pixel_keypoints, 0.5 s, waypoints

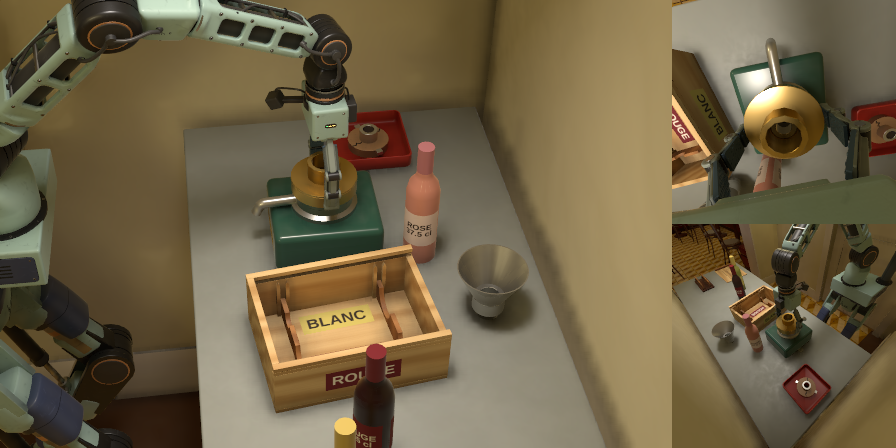R -21 -75 1927, -2 74 67, -21 -66 72, 112. Base. Camera 1373, 1 -74 -67

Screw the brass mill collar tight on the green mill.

R488351500474466503499403498 B500500500
